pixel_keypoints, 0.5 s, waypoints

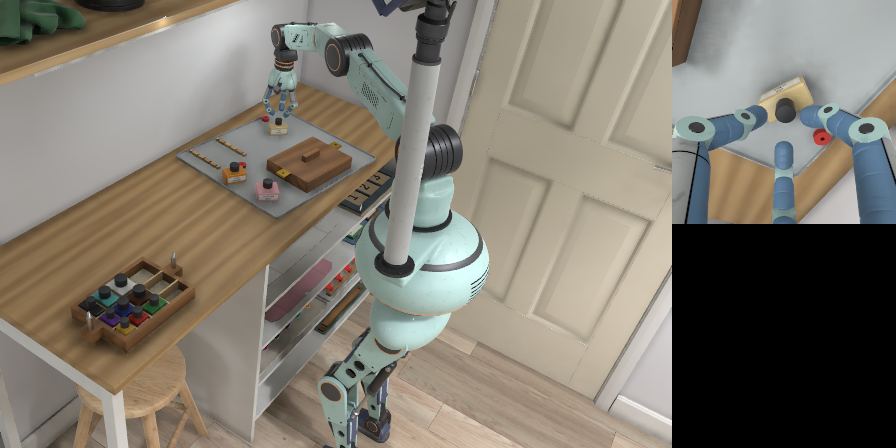R -181 -367 2133, -13 78 61, -79 -46 42, 33, tips 0 -25 147, 21 12 147, -21 12 147. Base. Camera 1115, 13 -79 -60

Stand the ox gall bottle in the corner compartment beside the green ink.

R446293510446345512438340508t500508498i492495498m508495498 B500500500
